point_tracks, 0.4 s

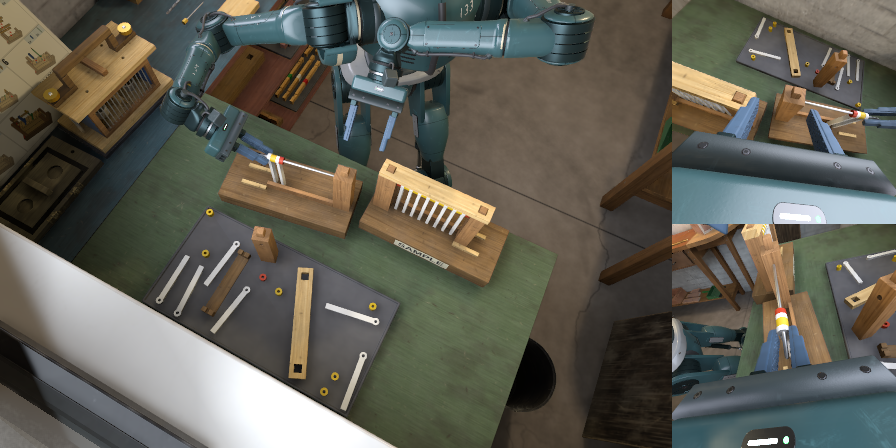R -161 -155 1024, 82 44 36, -32 88 -35, 15. L 62 -177 948, -26 91 34, -95 -30 9, 68. Base. Camera 1907, 1 -38 -92
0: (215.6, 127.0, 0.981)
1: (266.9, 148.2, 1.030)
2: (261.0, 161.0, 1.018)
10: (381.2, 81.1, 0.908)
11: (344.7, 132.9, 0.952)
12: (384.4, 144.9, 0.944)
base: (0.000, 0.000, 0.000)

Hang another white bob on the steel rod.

0: (215.5, 126.9, 0.981)
1: (267.9, 145.8, 1.033)
2: (259.8, 163.4, 1.016)
10: (381.3, 81.2, 0.908)
11: (344.7, 132.9, 0.952)
12: (384.5, 144.9, 0.944)
